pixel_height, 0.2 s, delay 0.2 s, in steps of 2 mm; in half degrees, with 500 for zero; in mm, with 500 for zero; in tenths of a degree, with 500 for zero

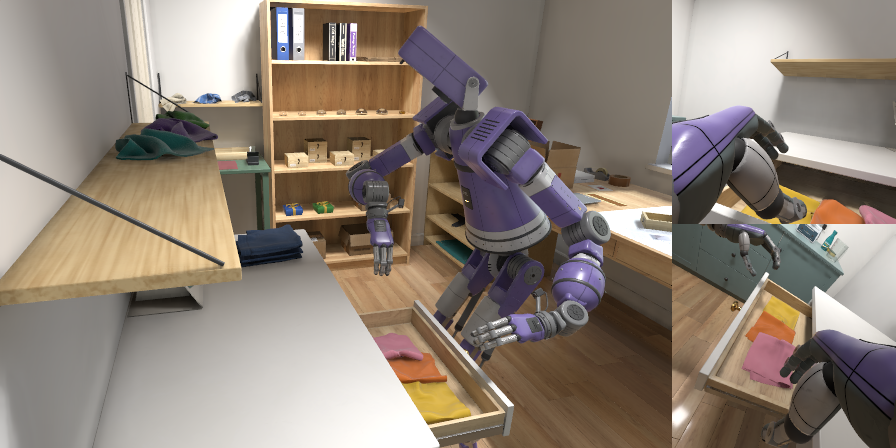R 149 587 1293, -1 100 3, 9 3 -99, 60, tips 15 9 124, 21 84 126, 4 84 125, -13 85 122. L 351 621 970, -85 51 14, 44 55 71, 60, tips 15 -9 125, 21 -84 125, 4 -84 125, -13 -85 122. Base. Camera 1460, 1 33 94, 100 -2 0

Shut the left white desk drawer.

R381260442499504499499t500500500i500500500m500500500r500500500 L483341405530486506500t500500500i500500500m500499500r500500500 B500500500
